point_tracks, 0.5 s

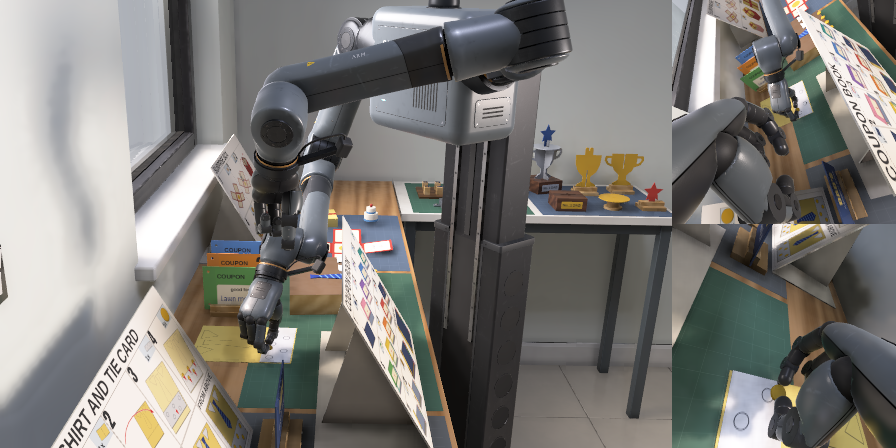R -142 248 1429, -1 95 32, -41 29 -86, 3, tips 18 31 108, 25 57 108, 6 44 65, -13 41 59. L -75 38 1083, 4 99 13, 23 11 -97, 10, tips 17 -28 107, 26 -65 109, 6 -44 74, -13 -40 67. Base. Camera 717, 1 -95 -32
0: (262.7, 292.5, 1.390)
1: (266.8, 345.0, 1.439)
2: (261.0, 350.1, 1.419)
3: (0.018, 0.031, 0.108)
4: (0.025, 0.057, 0.108)
5: (0.006, 0.044, 0.065)
6: (-0.013, 0.041, 0.059)
10: (281.4, 168.8, 1.068)
11: (286.7, 249.8, 1.068)
12: (283.5, 246.9, 1.097)
13: (0.017, -0.028, 0.107)
14: (0.026, -0.065, 0.109)
15: (0.006, -0.044, 0.074)
16: (-0.013, -0.040, 0.067)
base: (0.000, 0.000, 0.000)

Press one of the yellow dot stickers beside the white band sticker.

0: (263.3, 291.7, 1.392)
1: (266.9, 344.4, 1.439)
2: (261.9, 348.9, 1.422)
3: (0.018, 0.036, 0.105)
4: (0.025, 0.054, 0.107)
6: (-0.013, 0.042, 0.058)
10: (282.3, 167.7, 1.070)
11: (287.5, 248.5, 1.070)
12: (284.2, 245.6, 1.099)
13: (0.018, -0.027, 0.107)
14: (0.026, -0.066, 0.109)
